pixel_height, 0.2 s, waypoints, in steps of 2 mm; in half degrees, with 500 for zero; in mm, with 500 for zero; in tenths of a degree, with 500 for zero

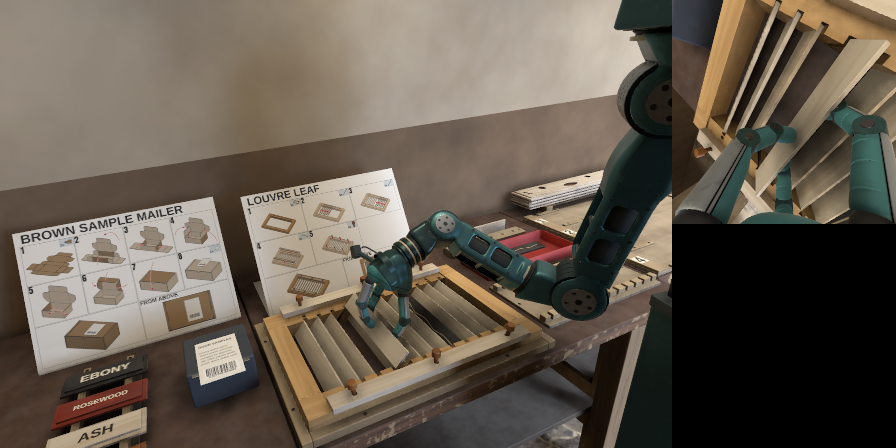R 26 508 684, -45 87 -19, 81 49 34, 52, tips 0 8 143, 41 24 152, -41 24 153. Base. Camera 1369, -3 38 92, 100 8 0

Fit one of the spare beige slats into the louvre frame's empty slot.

R366324429501500500505t500513488i498499500m502499500 B500500500
